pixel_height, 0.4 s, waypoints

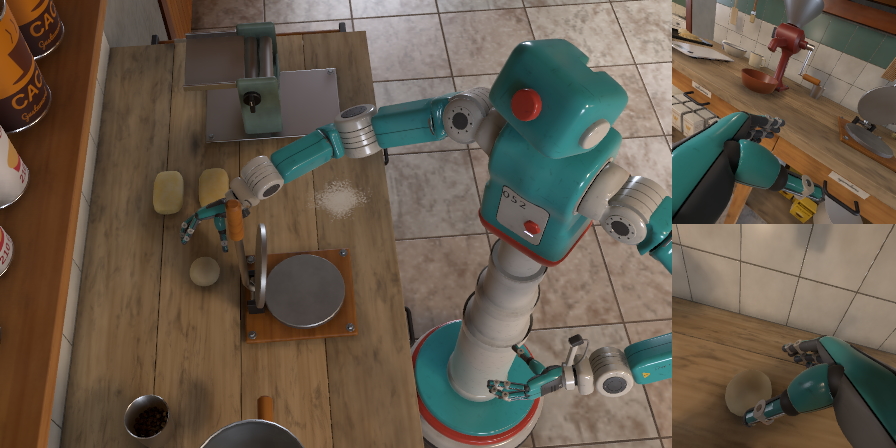R -259 1152 704, -23 74 -63, -97 -15 18, 63, tips 10 -8 81, 14 67 83, 3 70 83, -8 70 81, -18 67 68. L 254 1147 462, -77 25 58, 60 -2 80, 63, tips 10 8 81, 14 -69 82, 3 -70 83, -8 -70 80, -19 -69 68. Camera 1221, -1 84 54, 100 2 0

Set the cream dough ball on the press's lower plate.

R203269016500501501500t500500500i500503499m500501500r500500500l499501499 L503365074500500500500
